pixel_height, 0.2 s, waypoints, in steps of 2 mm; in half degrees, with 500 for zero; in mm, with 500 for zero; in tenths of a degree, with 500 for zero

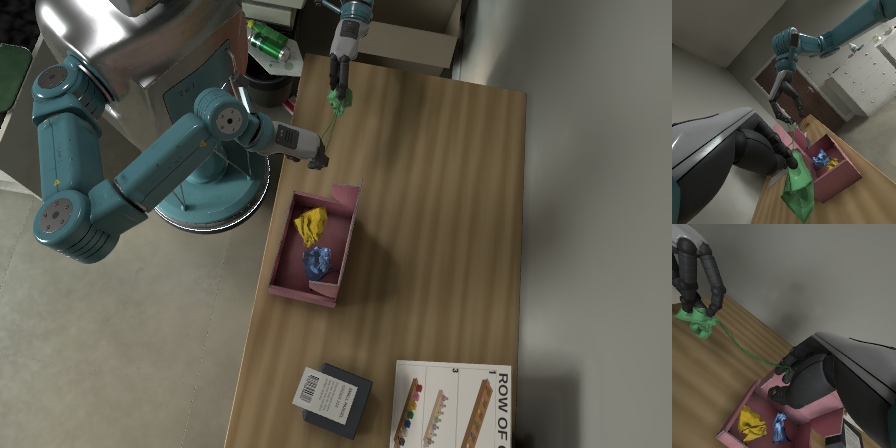R 9 855 406, 15 99 8, 98 -14 -17, 18, tips 15 30 125, 21 65 126, 4 61 124. L 68 871 571, -10 82 -57, 13 58 81, 0, tips 6 -46 122, 19 -33 118, 1 -56 128. Base. Camera 1919, 8 95 30, 100 -8 0

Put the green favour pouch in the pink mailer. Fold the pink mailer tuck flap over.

R304158531500500500534t500467501i496534500m501482465 L334089524501500500501t514469483i499507495m505519490 B500499500
